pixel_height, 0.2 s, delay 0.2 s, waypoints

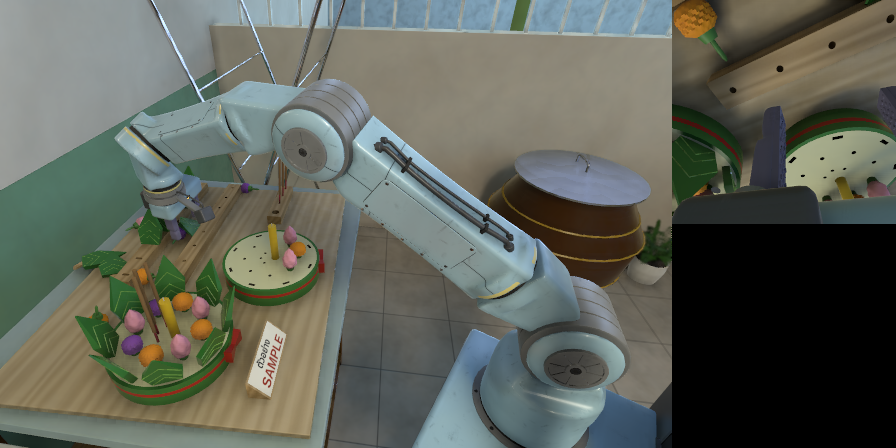R -307 435 608, -4 99 12, 28 -10 95, 60. Base. Camera 547, 0 56 83, 100 -1 0

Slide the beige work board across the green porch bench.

R166243071488479494500 B500500500
